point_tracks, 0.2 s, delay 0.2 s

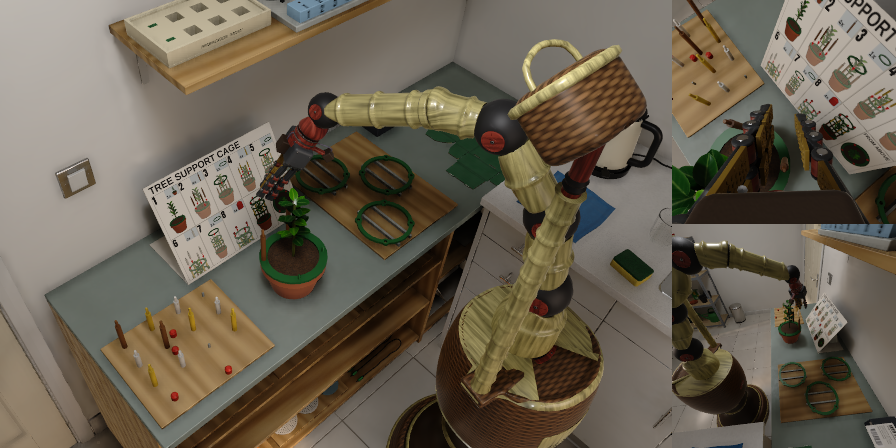R -175 -93 1630, -55 60 58, -14 -75 64, 25. Camera 1463, 6 -66 -75
0: (290.0, 155.0, 1.560)
1: (266.8, 192.7, 1.615)
2: (265.5, 180.0, 1.645)

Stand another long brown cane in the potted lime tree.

0: (258.8, 178.7, 1.512)
1: (235.0, 215.9, 1.568)
2: (235.2, 202.3, 1.597)
